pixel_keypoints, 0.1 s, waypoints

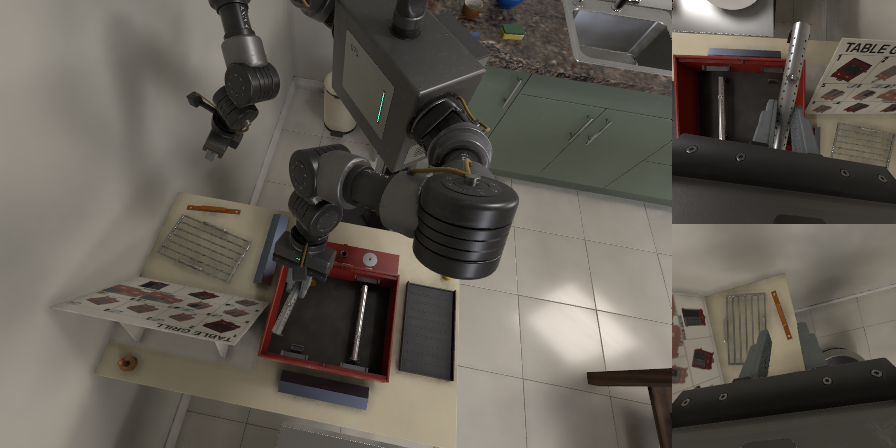R -323 -194 871, -53 27 80, 22 -87 44, 33. L -82 135 695, -22 77 60, -92 -36 13, 18. Base. Camera 1027, 5 -44 -90

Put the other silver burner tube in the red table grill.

R388356500372401500380377500 L469533501455592500465599503 B499500499
